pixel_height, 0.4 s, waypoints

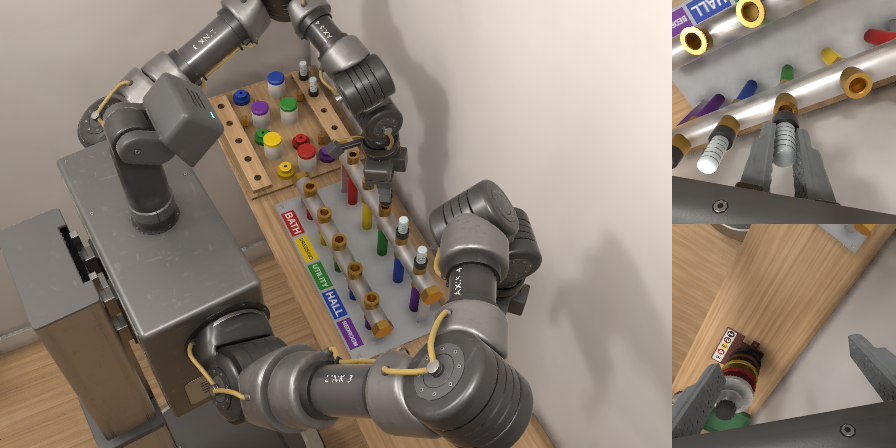R 207 1035 565, 0 100 0, 34 0 94, 110. L 86 1207 951, 12 99 -3, 21 0 98, 17. Base. Camera 1422, -1 81 59, 100 1 0

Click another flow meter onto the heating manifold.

R483324387 L385194202500500500492 B500500500
